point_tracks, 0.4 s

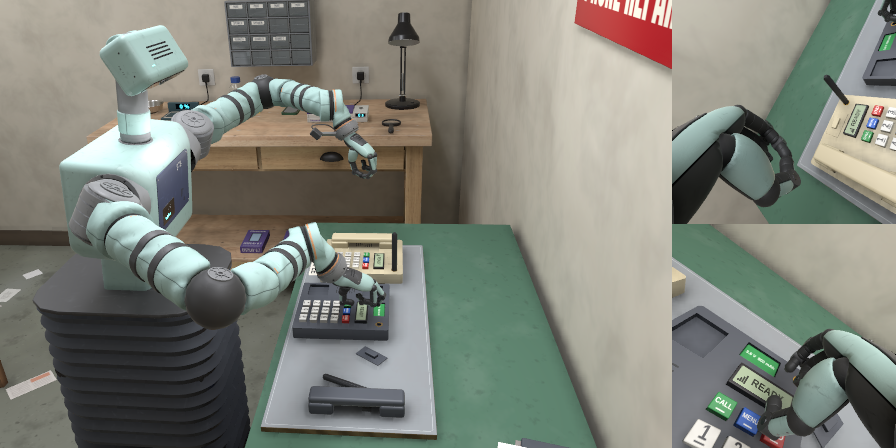R 55 174 1239, 8 79 61, 98 4 -17, 19, tips 14 17 91, 14 61 91, 6 37 62. L 70 -115 1492, 3 90 43, -86 -19 47, 0, tips 14 -33 90, 17 -43 91, 6 -37 57. Base. Camera 756, -3 -90 -43
0: (358.1, 263.1, 1.166)
1: (351.9, 304.8, 1.243)
2: (370.2, 306.0, 1.236)
3: (0.014, 0.017, 0.091)
4: (0.014, 0.061, 0.091)
5: (0.006, 0.037, 0.062)
10: (361.8, 132.0, 1.441)
11: (359.1, 177.2, 1.497)
12: (366.0, 178.4, 1.487)
13: (0.014, -0.033, 0.090)
14: (0.017, -0.043, 0.091)
15: (0.006, -0.037, 0.057)
base: (0.000, 0.000, 0.000)

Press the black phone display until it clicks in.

0: (358.3, 264.6, 1.168)
1: (353.9, 306.3, 1.245)
2: (368.6, 307.2, 1.239)
3: (0.015, 0.023, 0.090)
4: (0.015, 0.056, 0.091)
10: (361.9, 132.0, 1.441)
11: (359.1, 177.2, 1.497)
12: (366.1, 178.4, 1.488)
13: (0.014, -0.035, 0.089)
14: (0.017, -0.041, 0.090)
